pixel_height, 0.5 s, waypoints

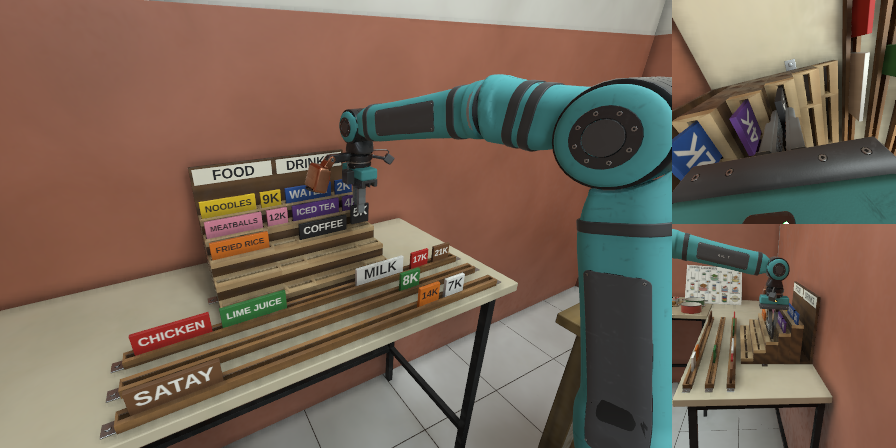R 58 328 865, 0 100 0, 45 0 -89, 7. Base. Camera 463, -1 40 92, 100 2 0

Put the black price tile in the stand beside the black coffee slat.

R358213116501500501493 B500500500
